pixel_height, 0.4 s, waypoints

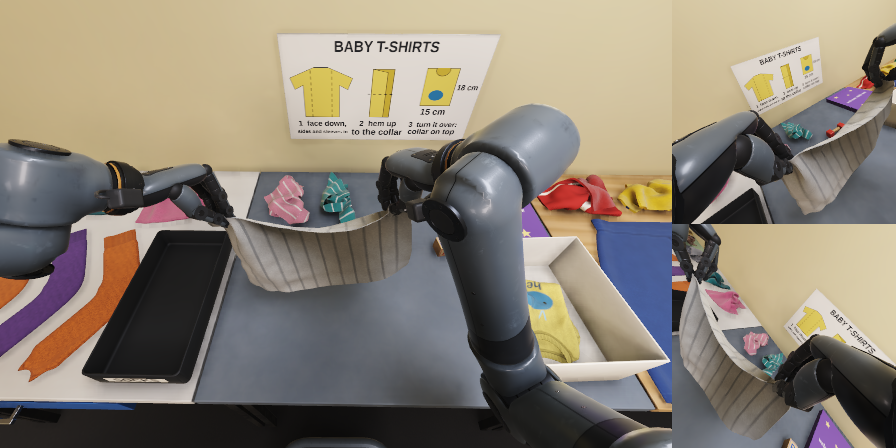R 93 331 328, -5 99 13, -41 -14 90, 0, tips 16 45 121, 24 57 124, 6 57 123, -13 53 121. L -183 348 322, 39 92 2, -25 12 -96, 0, tips 15 -41 123, 24 -49 124, 6 -48 124, -13 -48 121. Base. Head 0 49. Camera 659, 0 75 66, 100 0 0

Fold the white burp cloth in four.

R391208323500500500500t504523488i499482492m500493497r500501500 L221213317501500502500t507467483i498519490m500510494r500500500 B500500500 E500500
